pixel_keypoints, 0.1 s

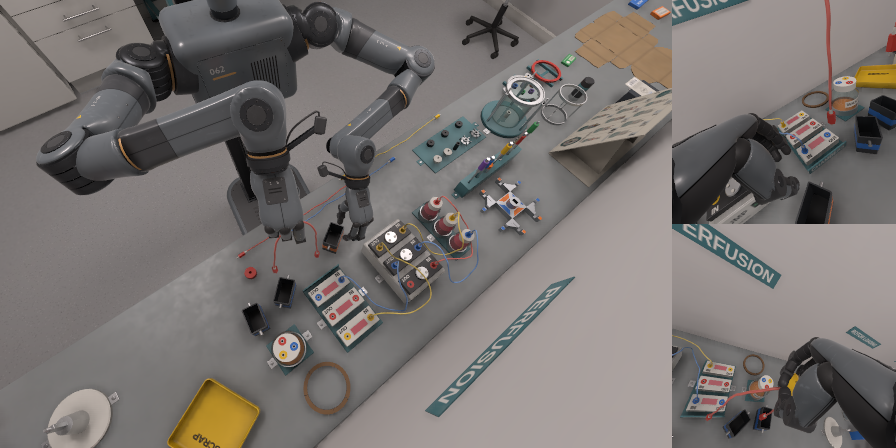R -82 7 592, -6 40 92, 20 90 -38, 0, tips 18 37 108, 24 50 110, 6 45 65, -13 42 58. L 25 11 890, -32 49 81, -46 -83 32, 33, tips 17 -22 124, 26 -71 125, 6 -71 124, -13 -41 67. Base. Camera 1780, 6 -40 -92

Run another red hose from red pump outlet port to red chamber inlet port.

R450458500t500504498i500495497m500500500r500499501 L524470500503491502513518498t500500500i500500500m500500500r500500500 B500500500
